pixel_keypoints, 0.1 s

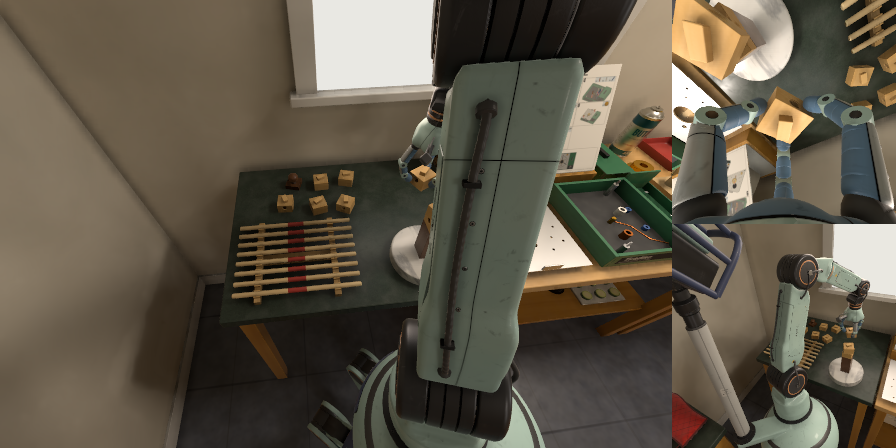R 209 -116 696, -1 62 78, -57 -65 50, 48, tips 0 -30 146, 29 16 146, -29 16 146. Base. Head -52 51. Camera 682, 0 -63 -78

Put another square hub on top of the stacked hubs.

R612350424606430438586412428t500503499i493497498m507497498 B500500500
